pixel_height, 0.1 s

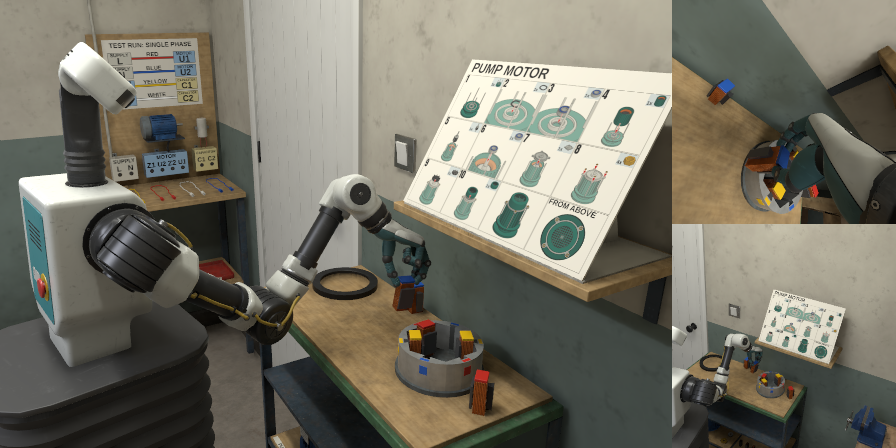R 143 515 1112, 8 97 -21, 95 -1 33, 26, tips 13 26 124, 23 67 125, 6 67 125, -10 42 56, -22 41 51. Base. Camera 693, 0 33 94, 100 1 0

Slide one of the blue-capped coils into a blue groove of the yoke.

R422277185489535491485t502524492i499488496m500488495r500500500l500500500 B500500500
